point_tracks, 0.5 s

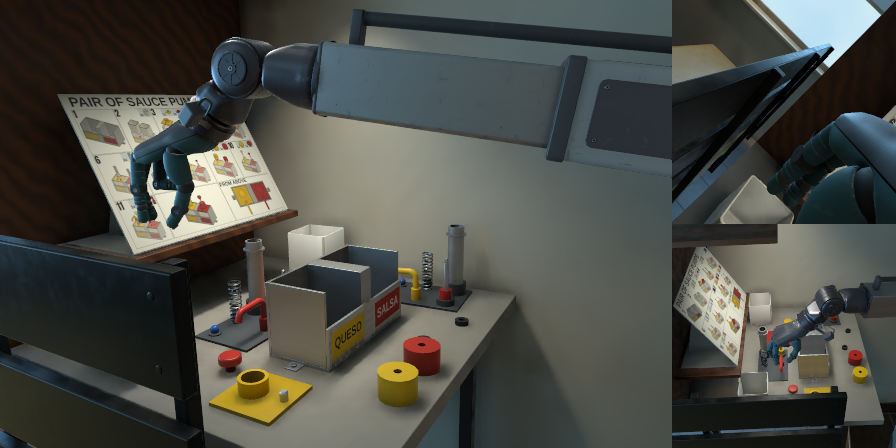R -236 -13 694, -12 95 28, -92 -21 32, 26, tips 15 26 122, 23 66 123, 6 67 123, -8 31 78, -18 33 71. Base. Camera 388, -3 -98 -22
0: (160.6, 123.1, 0.661)
1: (172.2, 217.0, 0.687)
2: (144.3, 210.1, 0.701)
3: (0.015, 0.026, 0.122)
4: (0.023, 0.066, 0.123)
5: (0.006, 0.067, 0.123)
6: (-0.008, 0.031, 0.078)
7: (-0.018, 0.033, 0.071)
base: (0.000, 0.000, 0.000)

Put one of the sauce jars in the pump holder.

0: (170.2, 159.1, 0.730)
1: (176.9, 242.6, 0.758)
2: (153.8, 235.7, 0.771)
3: (0.015, 0.029, 0.122)
4: (0.024, 0.066, 0.123)
5: (0.006, 0.066, 0.123)
